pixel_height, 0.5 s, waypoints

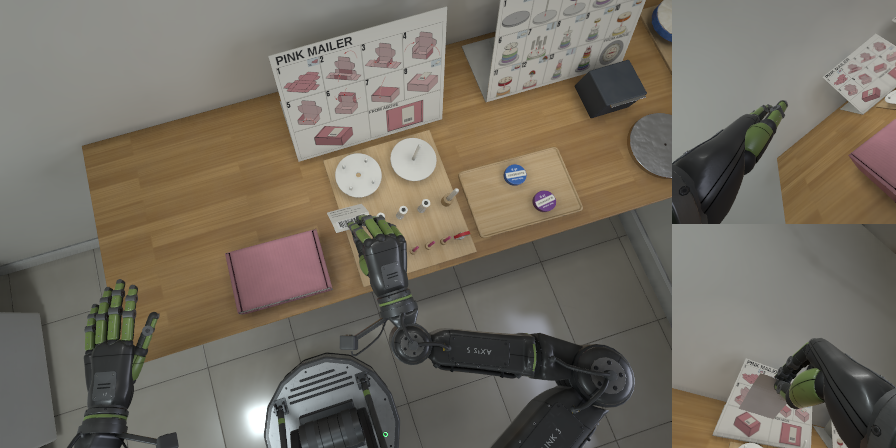R 34 729 162, -37 56 74, -1 -80 60, 0, tips 16 41 123, 21 49 125, 5 52 124, -12 48 119, -27 49 109. L -343 746 -26, -3 86 52, 8 52 -85, 31, tips 60 -102 75, 27 -143 97, 4 -152 104, -17 -141 102, -39 -118 90. Base. Camera 1050, 0 97 22, 100 0 0

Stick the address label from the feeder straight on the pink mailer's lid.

R321242277t507526486i497476485m499492495l500501501 L156321266497527502499t496497500i500499499m500499498r500496496l499495495 B500501500
